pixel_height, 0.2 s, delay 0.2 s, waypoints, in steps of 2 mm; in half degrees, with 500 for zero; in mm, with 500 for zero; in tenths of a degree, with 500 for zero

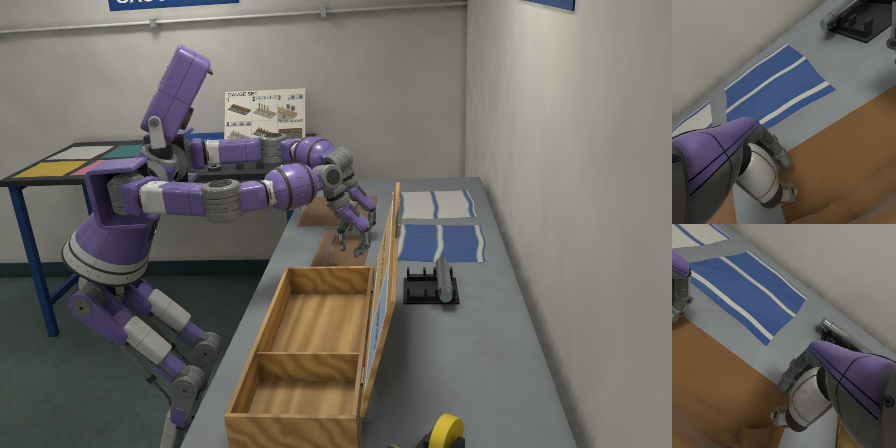R -4 701 1585, -26 97 3, 96 26 -10, 22, tips 15 28 124, 21 65 125, 4 65 126, -13 66 122. L 20 728 1796, -27 96 3, -96 -27 10, 23, tips 15 -28 124, 21 -66 125, 4 -65 125, -12 -66 121. Base. Camera 1628, -2 37 93, 100 6 0

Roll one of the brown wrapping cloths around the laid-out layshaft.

R349247463500500500499t499499500i500500500m500500500r500500500 L357223457499500494501t500500500i501499500m500500500r500500500 B500500500
